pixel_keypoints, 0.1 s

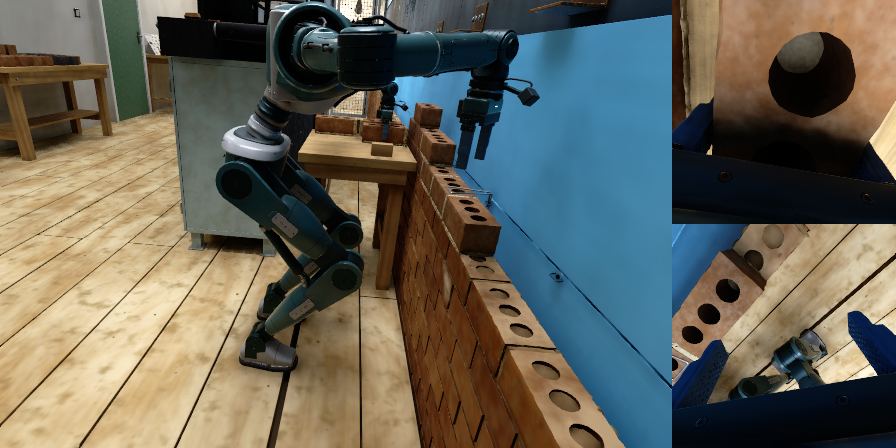R 282 -137 799, -8 91 40, -58 28 -76, 110. L 223 -413 1801, -8 92 40, -5 39 -92, 91. Base. Camera 979, 7 -91 -40

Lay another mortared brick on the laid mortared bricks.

L550328500547369505546365495 B500500500
